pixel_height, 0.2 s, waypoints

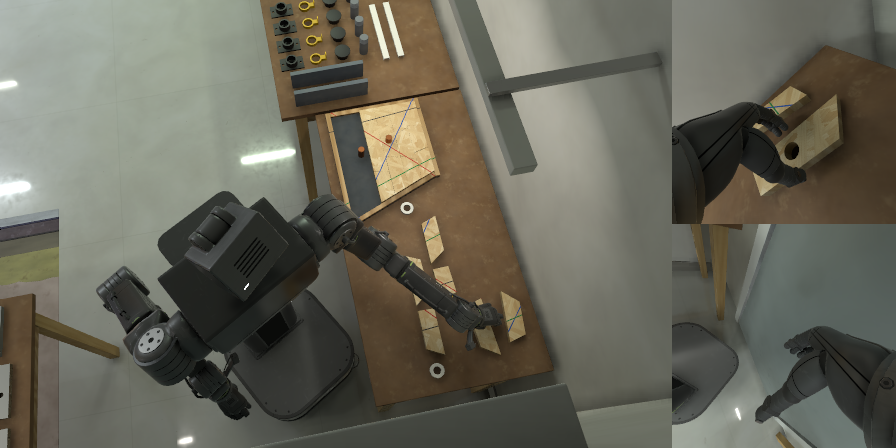R -314 1553 129, -21 95 24, 62 32 -72, 81, tips 13 -10 103, 18 89 104, 3 90 105, -11 90 102, -24 88 86. L 392 1617 328, 0 100 0, -97 0 -24, 57, tips 12 -4 104, 20 -74 106, 5 -74 105, -9 -34 55, -18 -33 50. Base. Camera 1645, -2 93 38, 100 3 0

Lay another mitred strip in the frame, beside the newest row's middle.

R236393092i500500500m500500500r500500500 L482325016500500500492t500495500i500504500m500505500r500500500l500500500 B500500500
